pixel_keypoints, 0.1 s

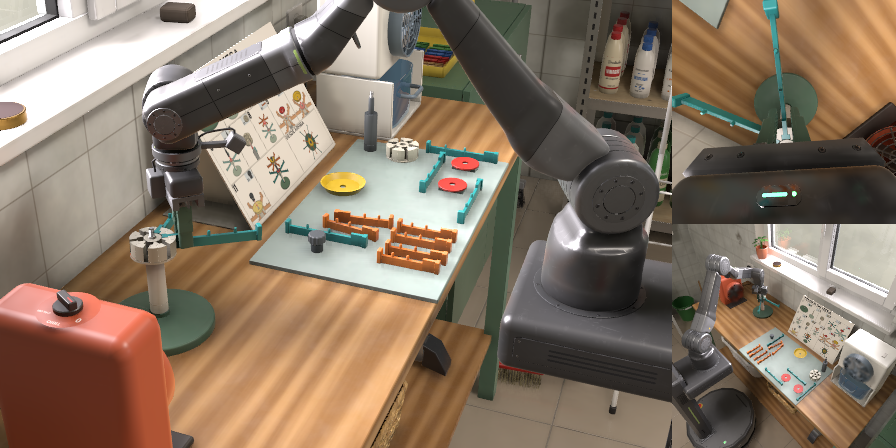R -230 18 1418, -1 87 49, 36 46 -81, 18. Base. Camera 859, 1 -87 -49

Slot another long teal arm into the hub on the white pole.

R343390493346490493352507493 B500500500
